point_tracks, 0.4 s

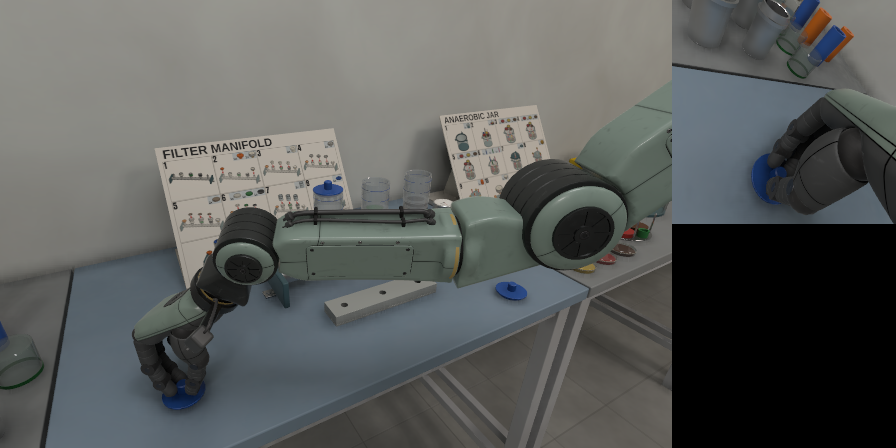R -221 225 557, 0 90 43, -96 -12 26, 9, tips 20 40 149, 31 68 150, 8 69 150, -13 49 80. Camera 473, 0 -90 -43
0: (164.6, 313.0, 0.505)
1: (189.4, 382.5, 0.553)
2: (171.8, 377.9, 0.560)
3: (0.020, 0.040, 0.149)
4: (0.031, 0.068, 0.150)
5: (0.008, 0.069, 0.150)
6: (-0.013, 0.049, 0.080)

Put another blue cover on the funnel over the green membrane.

0: (164.7, 313.0, 0.505)
1: (186.6, 381.8, 0.554)
2: (174.6, 378.6, 0.559)
3: (0.021, 0.052, 0.145)
4: (0.030, 0.062, 0.148)
5: (0.008, 0.063, 0.148)
6: (-0.013, 0.049, 0.077)
